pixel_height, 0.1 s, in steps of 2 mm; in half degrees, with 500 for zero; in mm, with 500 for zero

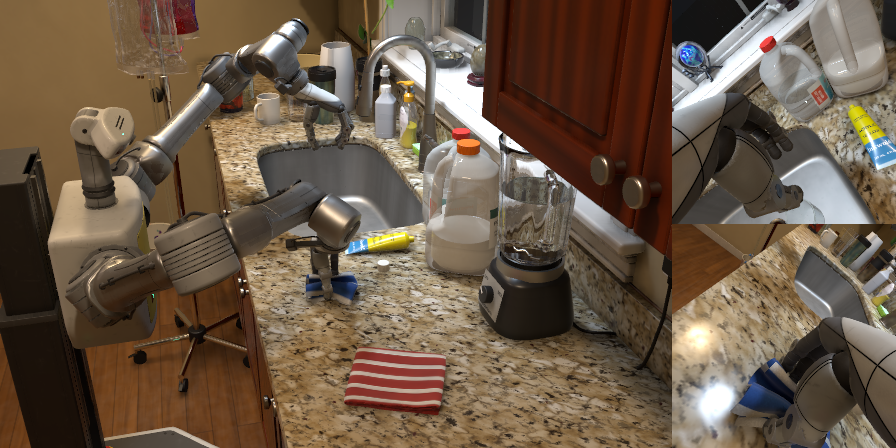R -49 800 1338, 0 100 4, -15 -4 99, 40, tips 12 13 133, 25 70 135, 6 68 135, -12 64 131. L -35 597 1632, 2 100 0, -99 2 -16, 40, tips 14 -23 134, 25 -79 135, 6 -79 135, -11 -79 131. Camera 1730, -1 44 90, 100 3 0

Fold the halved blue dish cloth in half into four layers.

R322284464501500500534t497479499i499518502m500514503r501514502 L327143566500500500501t500500499i499499500m501500500r500501500
